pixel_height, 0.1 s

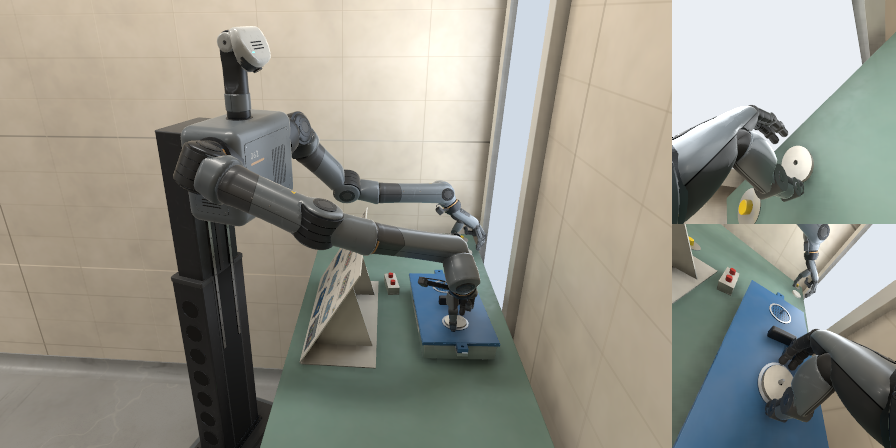R 308 734 1045, 2 100 1, 39 -2 92, 58, tips 16 9 123, 27 83 125, 6 84 124, -13 41 63. L 466 772 1552, 1 100 1, -96 1 27, 68, tips 16 -5 123, 27 -89 124, 6 -89 124, -13 -40 67. Base. Camera 810, 0 40 91, 100 1 0

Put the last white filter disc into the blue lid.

R455316077500500500499t500501500i500500500m500500500r500500500 L465243038500500500499t500500500i500500500m500500500r500500500
